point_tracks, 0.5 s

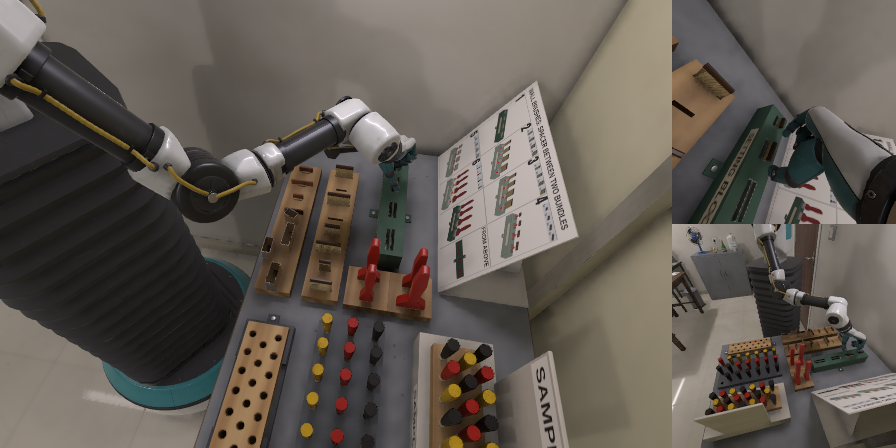R 146 -115 875, 34 61 71, 20 -79 58, 34, tips 15 13 124, 15 80 125, 7 44 68, -10 42 60, -22 40 54. Base. Camera 704, 3 -58 -81
0: (384.1, 134.9, 0.790)
1: (395.3, 182.6, 0.860)
2: (397.7, 166.6, 0.891)
3: (0.015, 0.013, 0.124)
4: (0.015, 0.080, 0.125)
5: (0.007, 0.044, 0.068)
6: (-0.010, 0.042, 0.060)
7: (-0.022, 0.040, 0.054)
base: (0.000, 0.000, 0.000)

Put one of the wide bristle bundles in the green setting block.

0: (375.9, 125.0, 0.793)
1: (379.6, 175.7, 0.863)
2: (390.5, 161.7, 0.888)
5: (0.006, 0.044, 0.074)
6: (-0.010, 0.041, 0.065)
7: (-0.022, 0.040, 0.059)
